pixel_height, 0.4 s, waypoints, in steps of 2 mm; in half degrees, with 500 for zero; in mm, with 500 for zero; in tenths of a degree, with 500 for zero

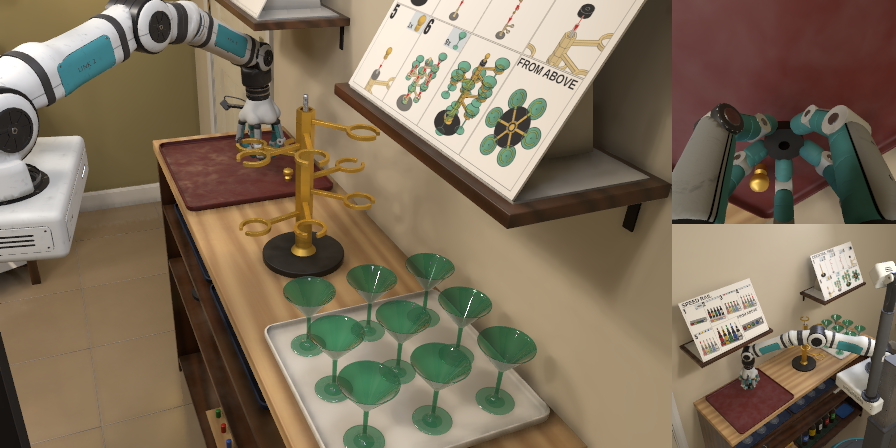R -166 671 1578, 5 100 3, 96 -6 26, 31, tips 0 -24 145, 23 -8 145, 14 19 146, -14 19 146, -22 -7 145. Base. Camera 1587, 2 49 87, 100 -4 0

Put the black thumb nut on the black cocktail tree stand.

R251159466500447494485t500509496i488506493m492490494r509488492l512504493 B500500500
